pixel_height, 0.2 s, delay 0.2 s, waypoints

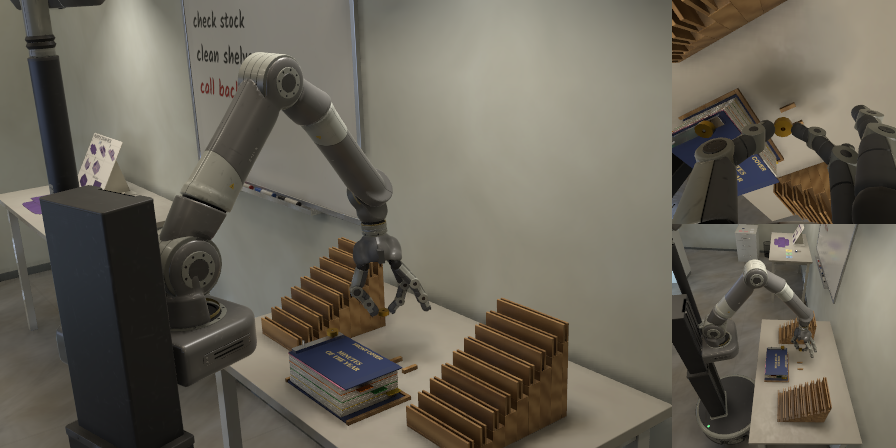R 67 722 1737, 6 100 -6, 99 -6 12, 21, tips 0 -24 175, 30 97 176, 0 20 177, -30 95 176. Base. Camera 861, -2 28 96, 100 6 0

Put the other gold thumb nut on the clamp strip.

R362306153500426501486t500510496i500500500m500485494r500500500 B500500500
